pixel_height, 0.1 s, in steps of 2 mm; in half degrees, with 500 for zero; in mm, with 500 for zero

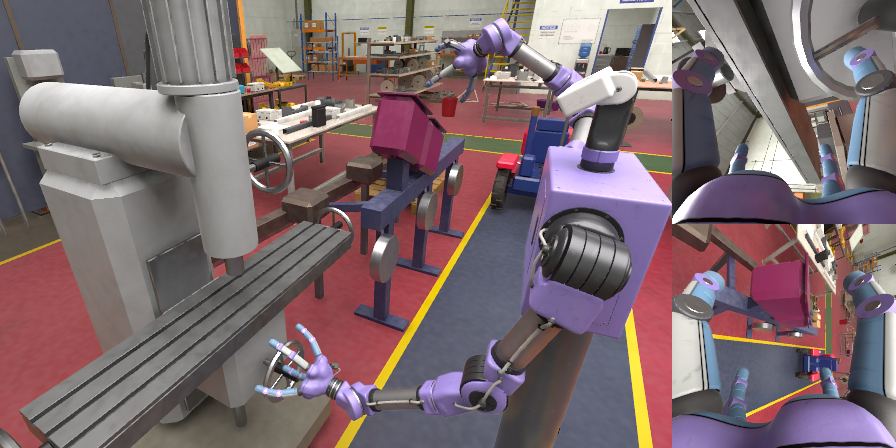R 448 146 1613, -28 50 82, 85 -28 45, 195, tips 0 -110 179, 109 0 179, 0 109 179, -109 0 179. L -188 910 903, -86 -17 48, 5 91 42, 195, tips 0 110 179, 110 0 179, 0 -110 179, -110 0 179. Camera 1679, -1 44 90, 100 2 0

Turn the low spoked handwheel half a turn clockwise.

R450073767 L277362380503497496500t500500500
